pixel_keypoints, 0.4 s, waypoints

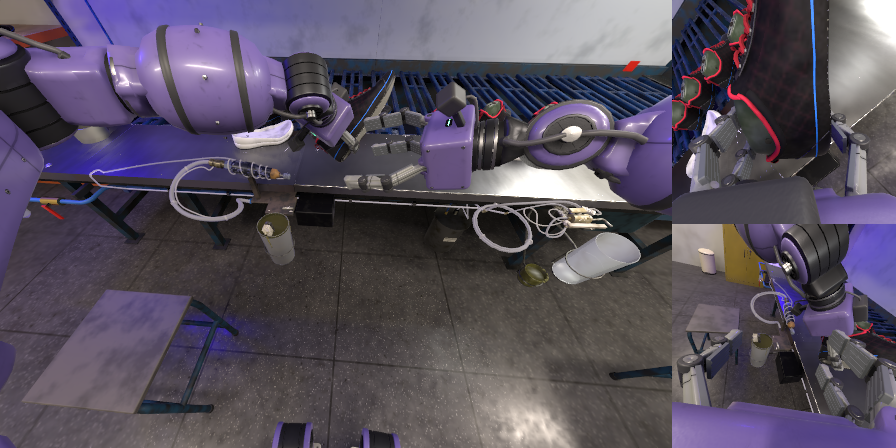R 47 -114 389, -85 -6 53, 38 -77 52, 112. L 3 -227 583, 19 -8 98, 79 60 -11, 100. Camera 423, 0 -64 -77

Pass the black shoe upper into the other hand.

R682248284577367341586286386 L507358500527392514499343476
